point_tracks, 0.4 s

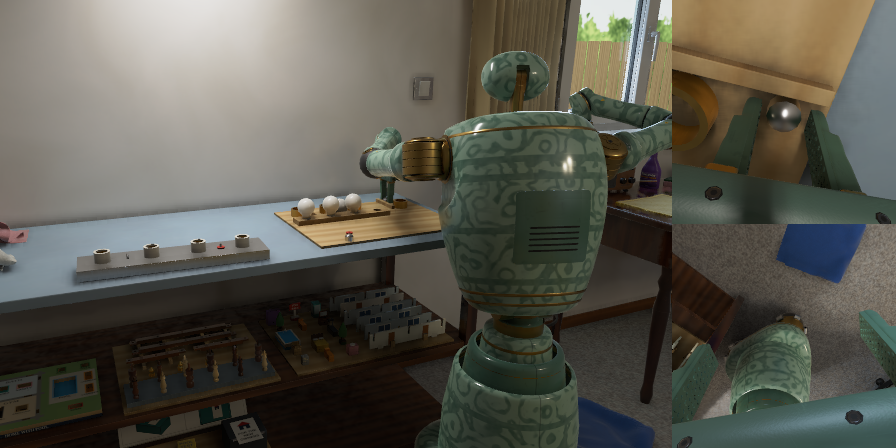R 779 -185 1906, -2 96 28, 98 7 -19, 110. L 182 -91 2090, 0 96 28, -45 -25 86, 35. Base. Camera 522, 1 -96 -28
0: (579.0, 129.4, 1.872)
1: (553.2, 165.3, 1.918)
2: (595.2, 167.5, 1.893)
10: (386.6, 164.3, 2.056)
11: (381.8, 195.9, 2.113)
12: (389.9, 199.1, 2.066)
base: (0.000, 0.000, 0.000)

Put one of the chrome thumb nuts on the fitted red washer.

0: (578.9, 129.3, 1.872)
1: (553.1, 165.3, 1.918)
2: (595.2, 167.4, 1.893)
10: (386.2, 163.4, 2.055)
11: (384.2, 196.1, 2.097)
12: (387.2, 197.2, 2.080)
